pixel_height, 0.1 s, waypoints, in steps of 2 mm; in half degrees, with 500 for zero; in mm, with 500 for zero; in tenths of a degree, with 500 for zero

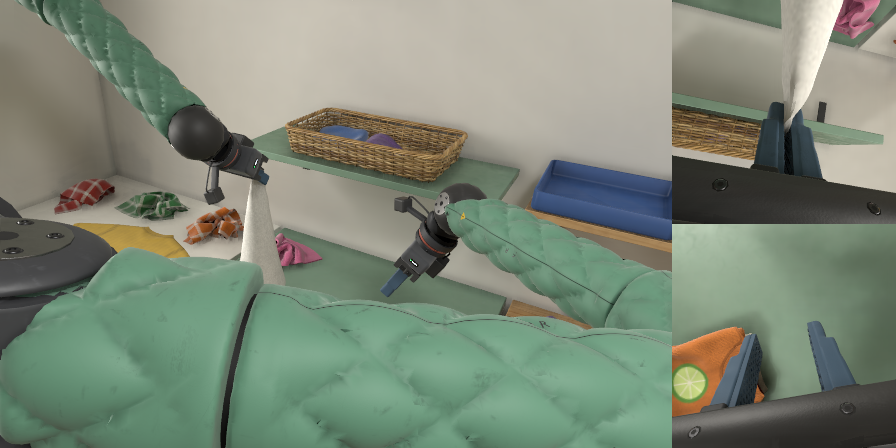R 124 527 776, -43 87 25, 50 0 87, 40. L -141 385 930, 39 64 67, -86 0 50, 3. Base. Camera 1558, 1 46 89, 100 -3 0

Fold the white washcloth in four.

R393282515500500499500 L260176587499499500497 B500500500
